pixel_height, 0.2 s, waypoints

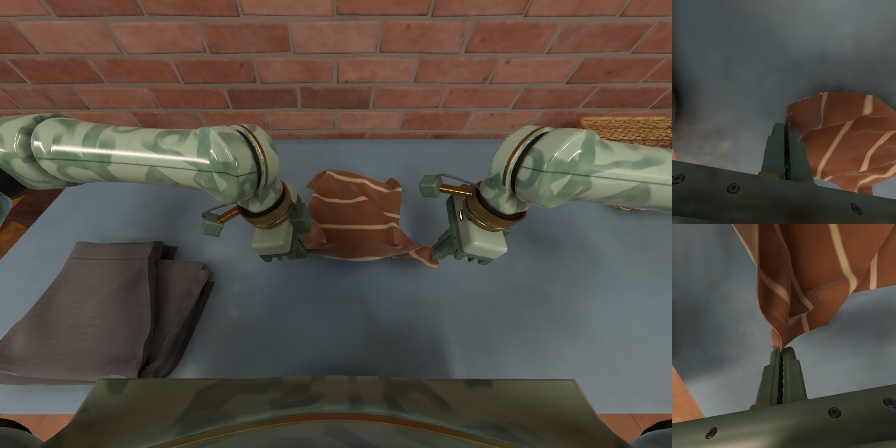R 192 372 190, -13 99 2, 16 1 99, 2. L -65 371 191, 21 98 -1, 0 1 100, 3. Base. Head 0 56. Camera 497, 0 83 56, 100 0 0

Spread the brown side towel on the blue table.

R438250125500500500498 L300249126500500500497 B491500500
